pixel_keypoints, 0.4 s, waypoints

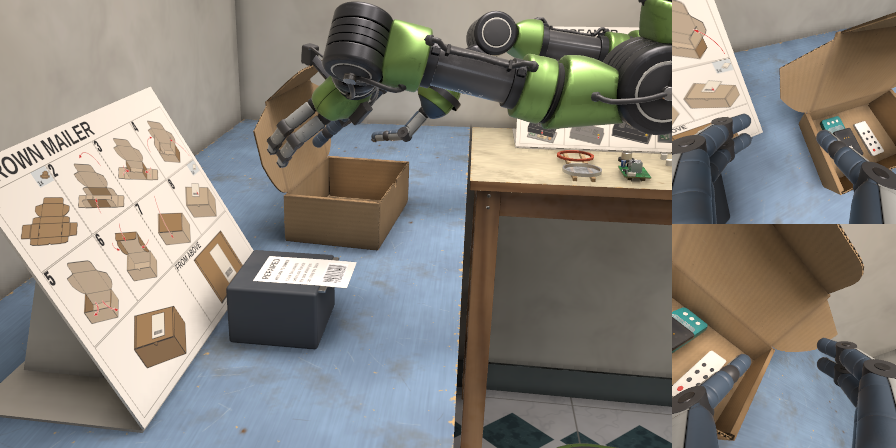R 73 -197 1317, -87 26 41, -8 -92 39, 71, tips 0 -45 146, 12 43 146, -12 43 147. L -50 -113 1059, -53 52 66, 62 -29 73, 70, tips 0 44 146, 12 -43 147, -12 -43 147. Base. Camera 1252, -1 -94 -35

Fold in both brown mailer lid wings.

R589269528537345515530302531t500501499i500500500m500499500 L512298512487368512445389510t500500500i500500500m500501501 B500500500
